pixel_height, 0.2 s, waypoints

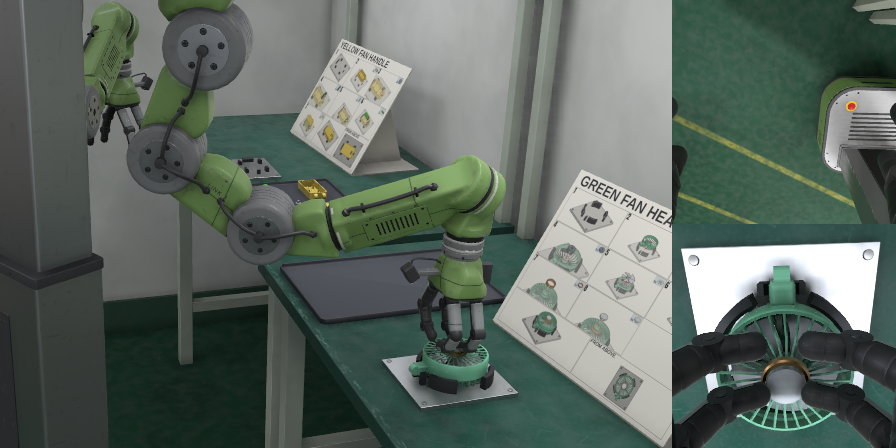R 199 685 1331, -6 100 -2, -33 0 94, 16, tips 19 -16 130, 18 16 130, -18 18 135, -18 -17 135. L -430 589 1996, 0 100 0, 76 0 -65, 126, tips 18 74 147, 18 -74 147, -18 -74 147, -18 74 147. Base. Camera 745, 2 35 94, 100 -5 0

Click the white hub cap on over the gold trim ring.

R446345060500500500501t500500500i500500500m500479485r500521485 L118145156500500500500 B500500500
